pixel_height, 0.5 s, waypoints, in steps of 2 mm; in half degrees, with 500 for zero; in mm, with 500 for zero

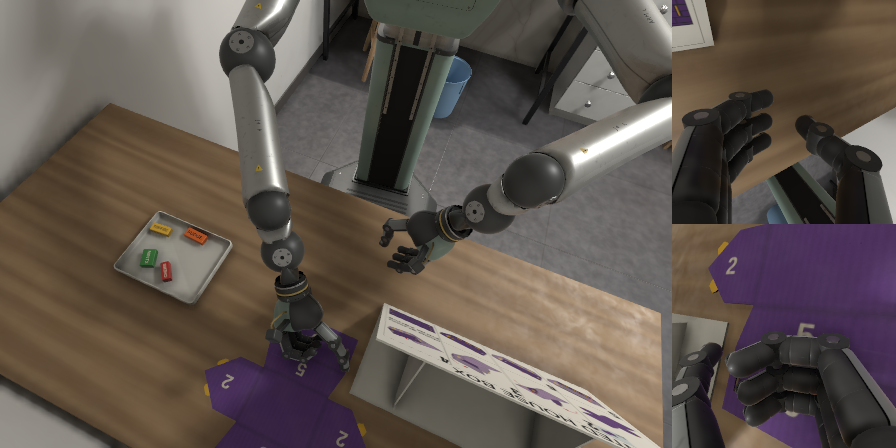R -13 762 140, 22 71 -66, -91 39 11, 28, tips 0 -68 145, 23 -22 98, 0 -22 98, -23 -22 98. L 147 677 344, -47 87 14, -69 -46 57, 20, tips 0 20 145, 23 -18 147, 0 -18 147, -23 -18 147. Camera 1577, 4 86 51, 100 -5 0

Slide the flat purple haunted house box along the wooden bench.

R309361403500500500499t500500500i500500501m500500501r500500501 L392248450500500500501t500500500i500500500m500500500r500500500
